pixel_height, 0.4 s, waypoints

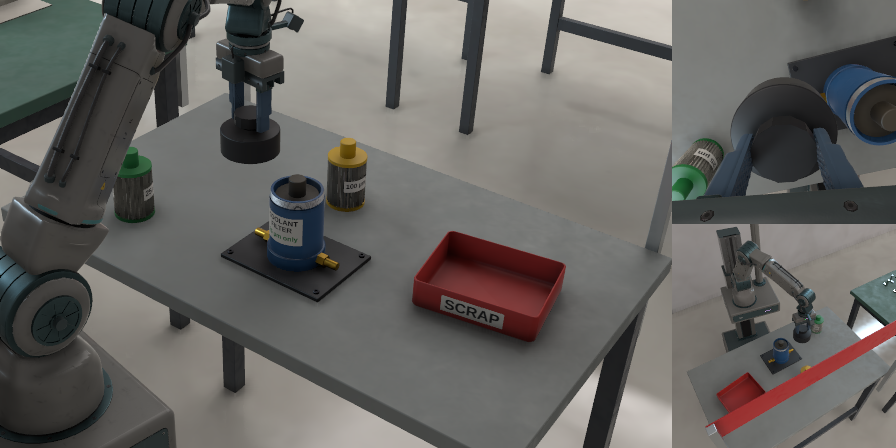R -111 748 1450, 0 100 0, 72 0 -70, 50. Camera 959, 2 55 84, 100 -4 0

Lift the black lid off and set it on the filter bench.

R230158109501498500490
